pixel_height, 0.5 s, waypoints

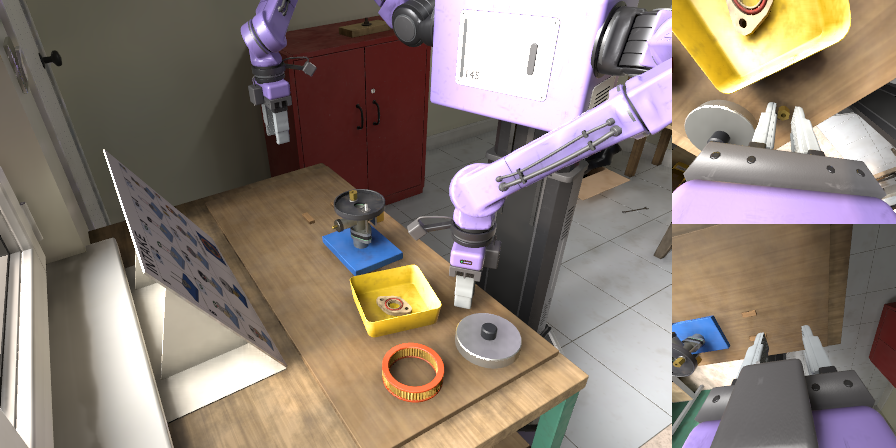R -156 412 1007, 0 100 0, -48 0 88, 50. L 190 573 626, 0 100 0, 36 0 93, 24. Base. Camera 606, -3 55 83, 100 6 0

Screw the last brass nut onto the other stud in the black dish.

R277132194 L464284054500498500476 B500500500
